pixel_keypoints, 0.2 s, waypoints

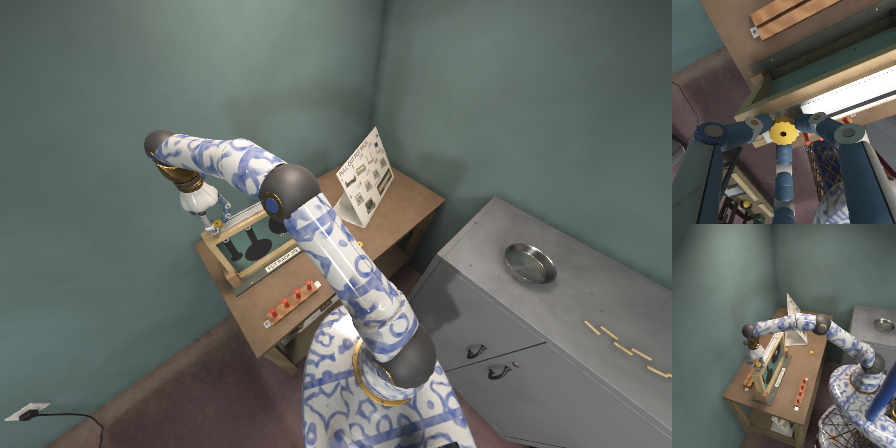R -356 -3 669, 0 62 78, 98 17 -14, 27, tips 0 -22 146, 18 10 147, -18 11 146. Base. Camera 835, 0 -63 -78

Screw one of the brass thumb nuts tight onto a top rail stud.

R361454499372496497390498501t500499500i501501500m498501500 B500500500
